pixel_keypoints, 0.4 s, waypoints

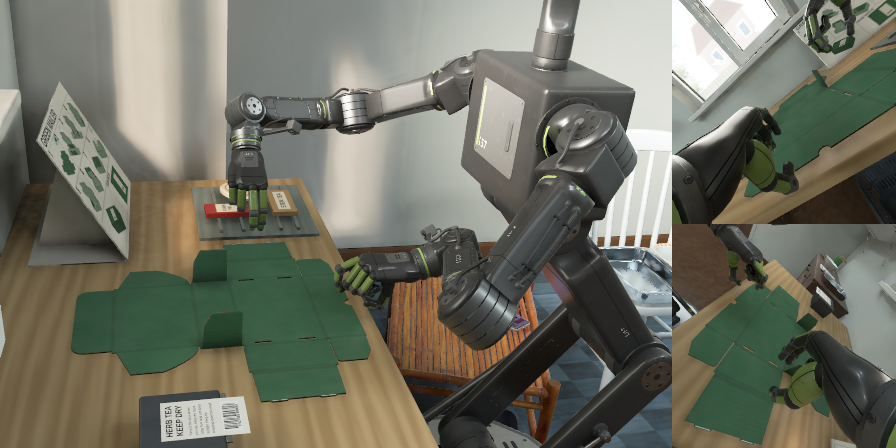R -165 -11 1491, -7 93 37, 21 37 -90, 44, tips 15 18 124, 23 76 125, 6 76 125, -10 40 66, -21 39 60. L 29 142 1362, -58 77 26, 80 47 37, 29, tips 16 -16 107, 16 -77 108, 6 -44 74, -10 -40 66, -22 -39 60. Base. Camera 739, 7 -90 -42

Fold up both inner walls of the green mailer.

R392417459387496458389511468t500508499i500494499m500494499r500500500l500500500 L548543446526629456500608465t500500500i500500500m500500499r500500499l501500499 B500500500
